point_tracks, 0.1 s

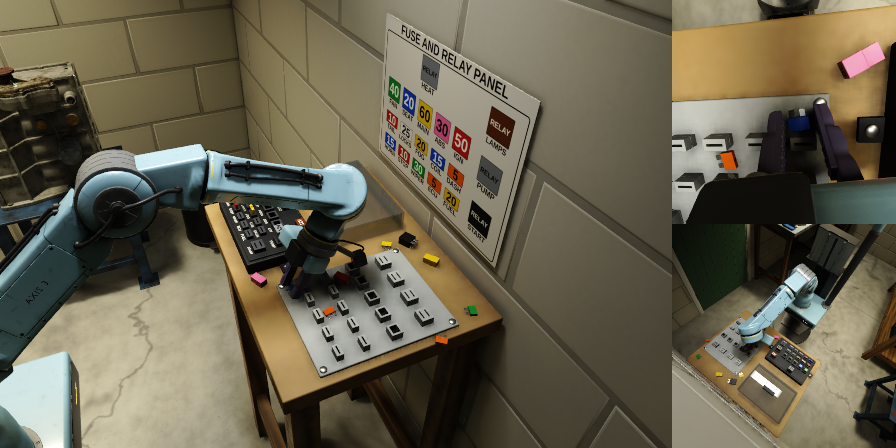R -71 114 875, -40 84 37, -52 -54 66, 26. Base. Camera 1509, 0 -78 -63
0: (321.4, 231.1, 0.831)
1: (300.6, 297.2, 0.860)
2: (288.2, 280.7, 0.890)
base: (0.000, 0.000, 0.000)

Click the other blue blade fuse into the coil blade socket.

0: (320.8, 231.3, 0.833)
1: (300.1, 297.1, 0.863)
2: (287.8, 280.7, 0.893)
